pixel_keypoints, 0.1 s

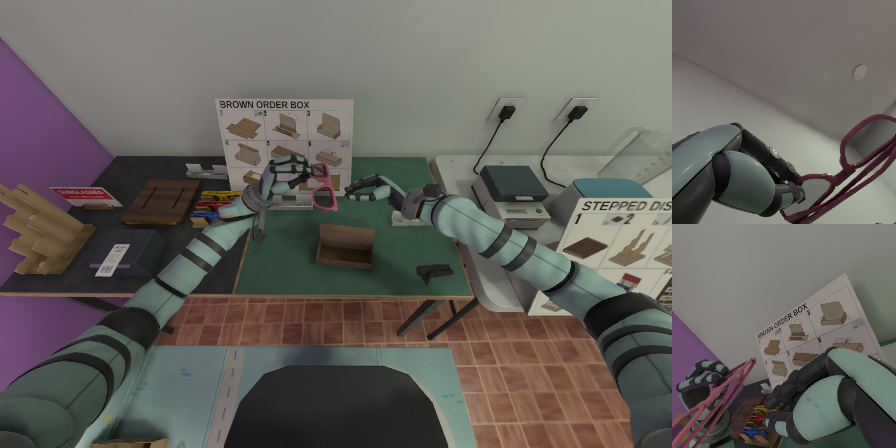R 32 -67 498, -98 19 -2, -16 -76 63, 0, tips 11 32 104, 19 45 106, 3 45 106. L -57 -106 474, 98 -18 8, 6 67 74, 0, tips 13 -34 104, 18 -44 106, 3 -45 105. Base. Head 0 45. Camera 1339, 0 -59 -81

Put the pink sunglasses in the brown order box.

R585441481534484463526439559t499459499i502542499m500541500 L413447483474440509472424501t503474487i498520489m501509495 B500500500
